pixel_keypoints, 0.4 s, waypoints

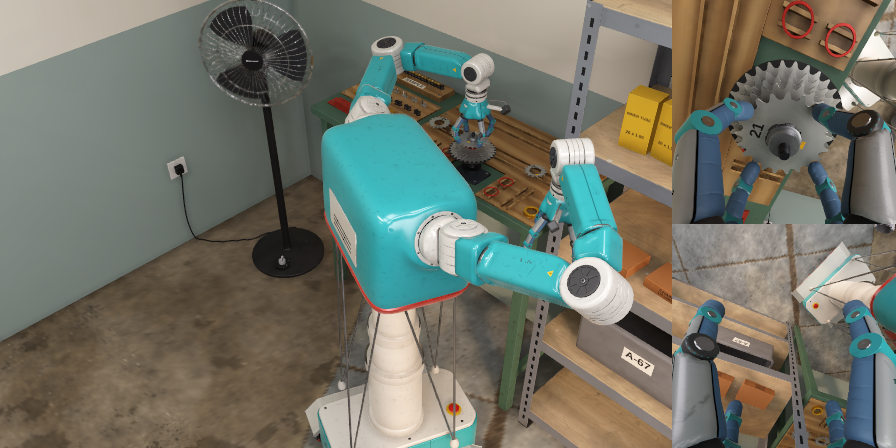R 462 35 1479, 6 77 64, -31 -59 74, 126, tips 0 -73 123, 72 0 123, 0 72 123, -72 0 123. L 396 -253 2036, 7 76 64, 29 60 -75, 72, tips 0 42 123, 44 0 123, 0 -44 123, -43 0 123. Base. Camera 1263, -7 -77 -64

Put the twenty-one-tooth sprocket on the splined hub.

R726456500737556500700493500i500500500r500500500 L638318503641383506629362501t500484497i477500495m500521496r523500495 B500500500
